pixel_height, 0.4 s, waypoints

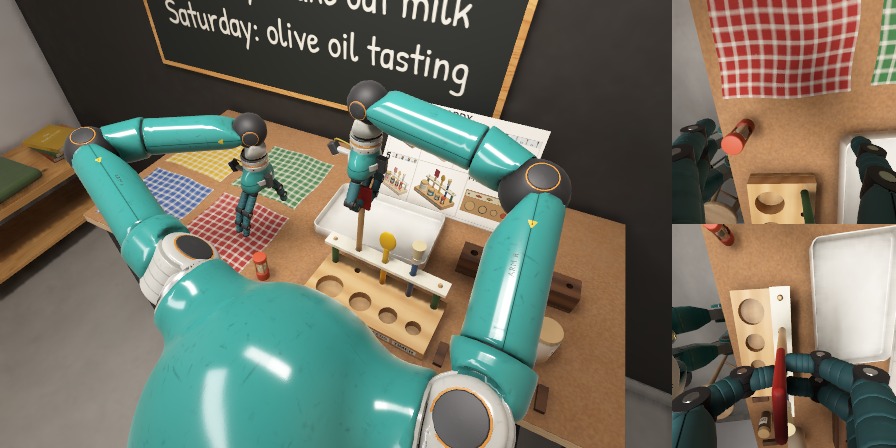R 55 568 620, 0 100 1, 52 -1 85, 3, tips 0 -13 129, 12 8 130, -12 7 130. L -182 682 714, -1 100 0, 58 1 81, 126, tips 0 75 145, 12 -74 147, -12 -74 147. Base. Camera 828, 0 71 70, 100 0 0

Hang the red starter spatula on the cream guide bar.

R361217216500500500497t500508496i500494496m500492496 L263211146 B500500500
